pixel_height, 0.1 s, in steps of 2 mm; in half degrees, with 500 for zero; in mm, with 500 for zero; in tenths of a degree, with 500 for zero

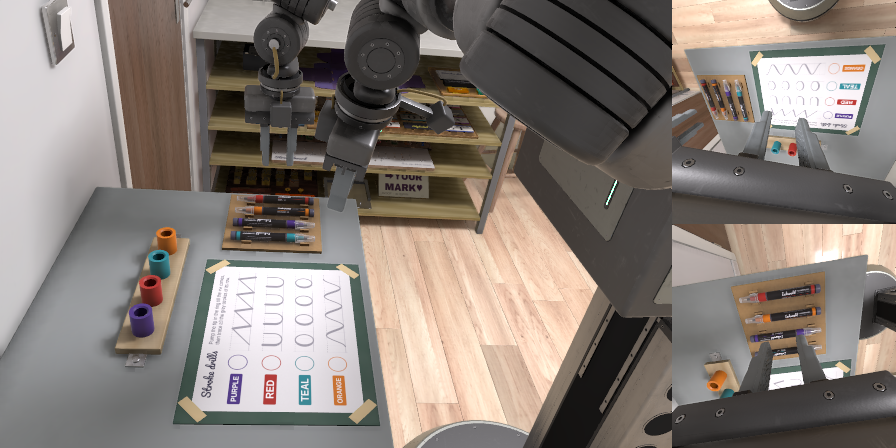R -58 470 867, 0 100 0, 99 0 14, 30. L 40 367 604, -10 97 22, -24 19 -95, 30. Base. Camera 1481, 5 57 82, 100 -9 0

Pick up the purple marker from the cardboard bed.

R273163500500464500500 L327179561513446489500 B500500500
